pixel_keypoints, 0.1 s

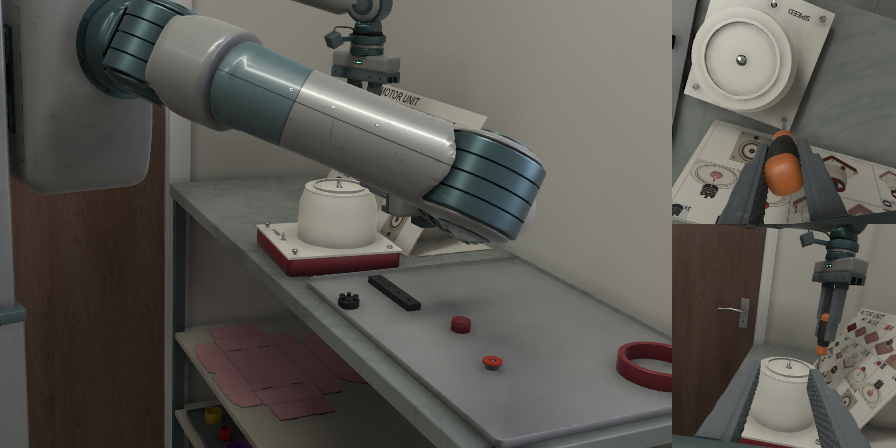R 76 -74 1518, -42 -23 88, 91 -7 42, 50. L 48 -159 1796, -5 96 29, -76 -22 61, 29. Base. Camera 554, 5 -96 -28

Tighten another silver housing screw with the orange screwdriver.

R583453500 L528286500522376502527382498 B500500500
